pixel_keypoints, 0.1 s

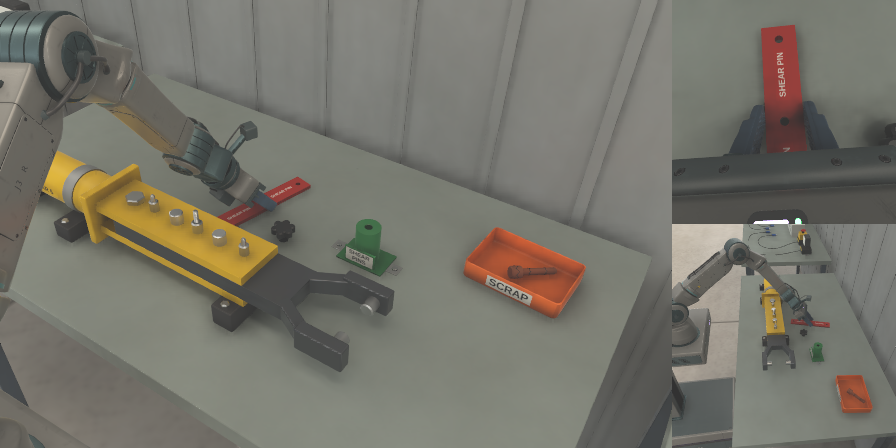R -143 -48 1245, 44 33 84, 69 47 -55, 40. Base. Camera 764, 3 -78 -63

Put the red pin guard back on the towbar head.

R388413491422448484428455501 B500500500
